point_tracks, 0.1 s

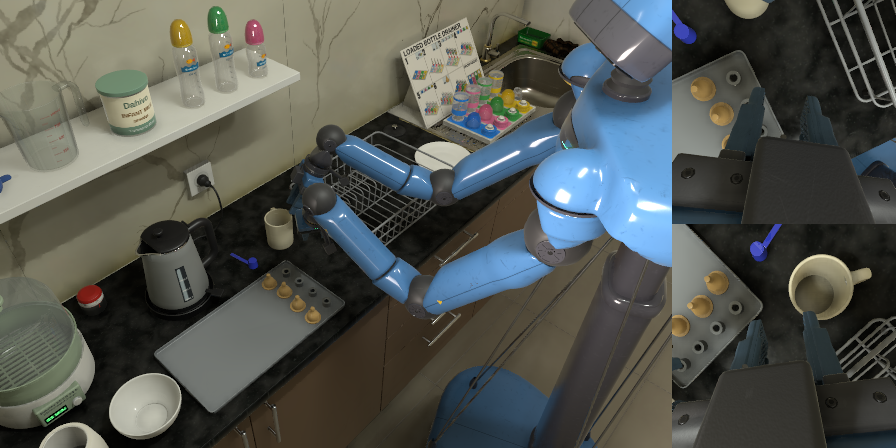R -114 -50 1540, -46 73 52, -20 -65 73, 36. L -57 23 1457, -9 34 94, 98 -14 15, 36. Base. Camera 1152, -1 -75 -66
0: (312.3, 170.3, 1.478)
1: (294.6, 211.0, 1.520)
2: (291.6, 198.1, 1.561)
10: (315.5, 215.3, 1.345)
11: (323.5, 230.3, 1.461)
12: (302.1, 233.4, 1.453)
base: (0.000, 0.000, 0.000)

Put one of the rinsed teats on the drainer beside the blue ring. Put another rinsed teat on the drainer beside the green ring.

0: (312.4, 170.1, 1.480)
1: (294.7, 210.7, 1.521)
2: (291.7, 198.0, 1.562)
10: (315.5, 215.0, 1.346)
11: (323.5, 230.1, 1.462)
12: (302.1, 233.2, 1.454)
base: (-0.002, 0.035, 0.040)
